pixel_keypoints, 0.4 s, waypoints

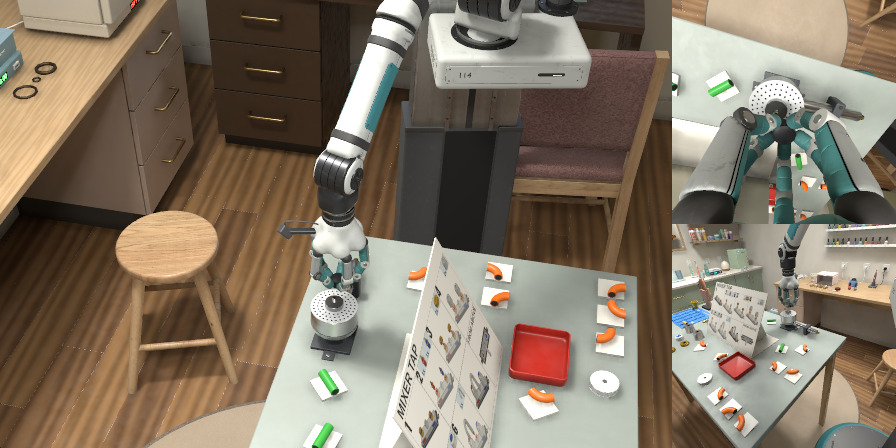R 4 102 1839, 0 77 64, 79 -39 47, 23, tips 0 -19 146, 19 -6 146, 12 16 146, -11 16 147, -18 -6 147. Base. Camera 1419, 0 -76 -65

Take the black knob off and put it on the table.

R535446567528516568541513560t500506497i490503495m495494496r506492495l510504495 B500500500
